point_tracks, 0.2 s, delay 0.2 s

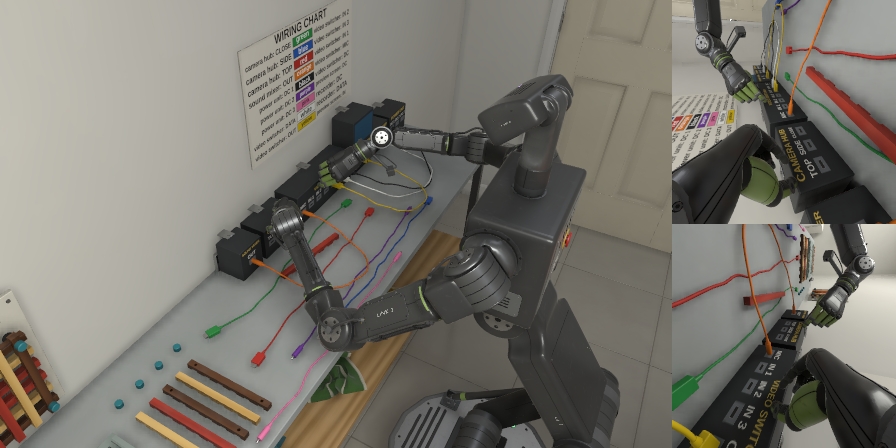R -38 -132 1719, -68 28 68, -47 55 -69, 10, tips 15 29 124, 15 64 125, 6 43 74, -10 40 66, -21 39 59. L -171 2 1549, -63 22 74, -57 52 -64, 10, tips 15 -29 124, 16 -64 126, 7 -44 74, -10 -40 66, -21 -39 60. Base. Camera 1911, -1 -78 -62
0: (349.8, 166.5, 1.638)
1: (324.9, 177.6, 1.730)
2: (320.2, 182.5, 1.709)
3: (0.015, 0.029, 0.124)
4: (0.015, 0.064, 0.125)
5: (0.006, 0.043, 0.074)
6: (-0.010, 0.040, 0.066)
7: (-0.021, 0.039, 0.059)
10: (298.7, 213.7, 1.460)
11: (269.8, 226.5, 1.540)
12: (276.7, 221.0, 1.558)
13: (0.015, -0.029, 0.124)
14: (0.016, -0.064, 0.126)
15: (0.007, -0.044, 0.074)
16: (-0.010, -0.040, 0.066)
17: (-0.021, -0.039, 0.060)
base: (0.000, 0.000, 0.000)

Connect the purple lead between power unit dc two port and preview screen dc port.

0: (358.5, 169.8, 1.620)
1: (334.6, 180.3, 1.716)
2: (329.4, 184.9, 1.697)
4: (0.015, 0.063, 0.125)
7: (-0.021, 0.039, 0.060)
10: (308.4, 217.7, 1.442)
11: (277.7, 232.2, 1.517)
12: (283.7, 226.2, 1.536)
14: (0.015, -0.064, 0.126)
15: (0.007, -0.043, 0.073)
16: (-0.010, -0.040, 0.065)
